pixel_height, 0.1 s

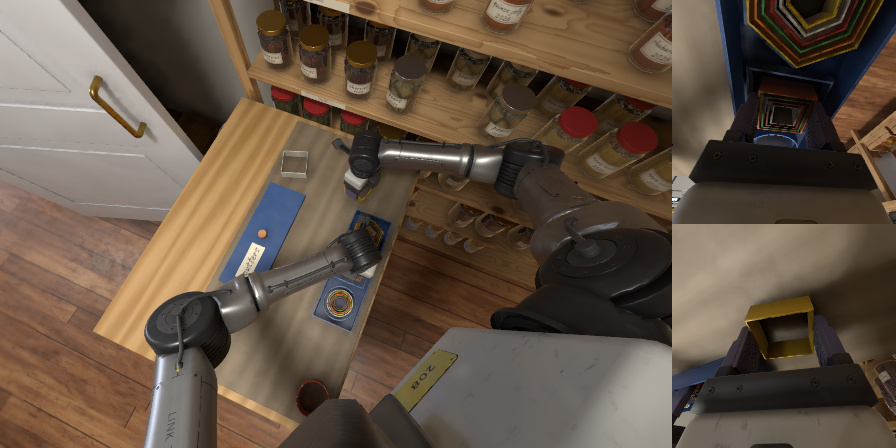R 70 750 368, 0 100 0, 62 0 78, 66. L 47 745 131, 0 100 0, 92 0 -38, 56. Base. Camera 795, 0 95 32, 100 0 0

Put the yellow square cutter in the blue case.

R359184045500500500486 L353265050500500500515
